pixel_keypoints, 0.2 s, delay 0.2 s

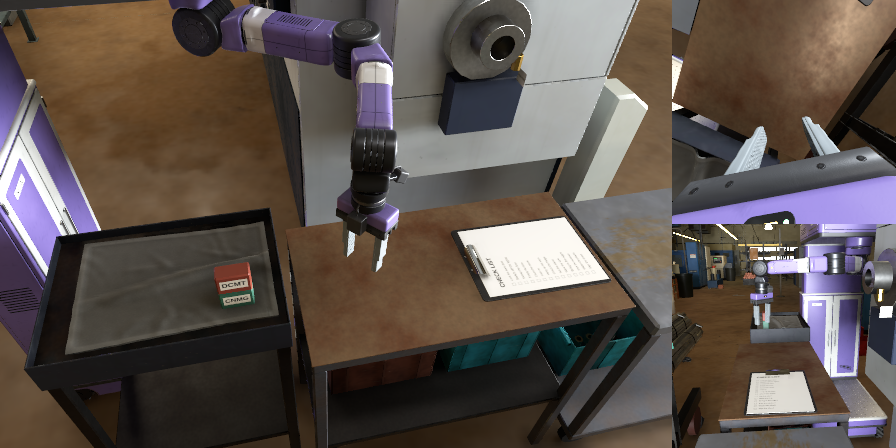R 54 66 1042, -3 73 68, 80 43 -41, 58. Camera 938, 1 -71 -70

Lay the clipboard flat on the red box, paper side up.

R575472544549534524584549537
